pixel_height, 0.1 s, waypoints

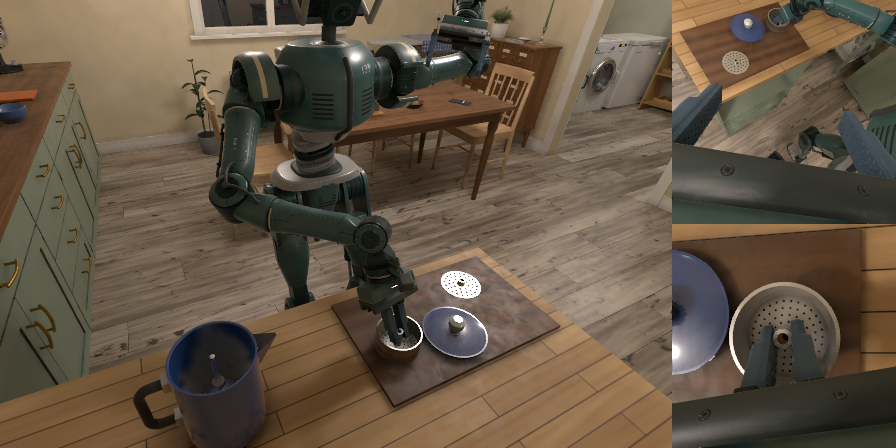R 140 594 488, 28 88 -38, -80 0 -60, 15. L 293 191 980, -27 67 -69, -95 -9 29, 110. Base. Camera 637, 2 57 82, 100 -3 0

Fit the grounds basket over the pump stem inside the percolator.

R401316092500501500485 L452064445 B500501500
